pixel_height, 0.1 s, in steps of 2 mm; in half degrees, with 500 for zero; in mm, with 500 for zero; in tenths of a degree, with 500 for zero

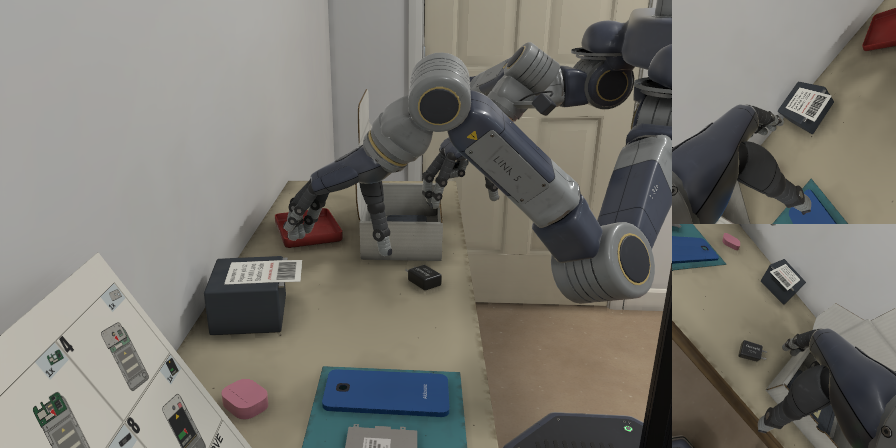R 206 356 1002, -1 100 0, -98 -1 -19, 96, tips 15 -8 124, 23 102 125, 6 103 126, -10 40 66, -21 40 59. L -3 313 744, -8 100 4, 88 9 -46, 96, tips 15 12 123, 21 -106 124, 4 -106 125, -13 -107 122, -28 -104 102. Base. Camera 1343, -1 37 93, 100 4 0

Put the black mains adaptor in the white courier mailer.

R463196494t500500500i500500500m500500500r500500500l499500499 L343236515 B501550501
